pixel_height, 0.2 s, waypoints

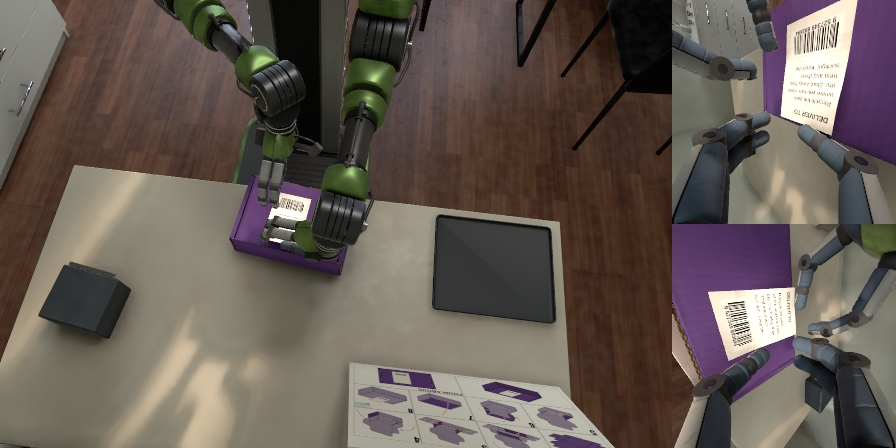R -107 898 439, -15 72 -68, -15 -70 -70, 25, tips 0 -24 147, 12 18 146, -12 18 147. L -93 916 355, -70 67 26, 63 75 -21, 30, tips 0 24 145, 12 -23 147, -12 -23 146. Base. Camera 1034, 2 92 39, 100 -2 0

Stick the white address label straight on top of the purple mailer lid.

R283199132500499500496t500505499i500500500m500500500 L278238117500500500501t500500500i500501500m500501500 B500500500
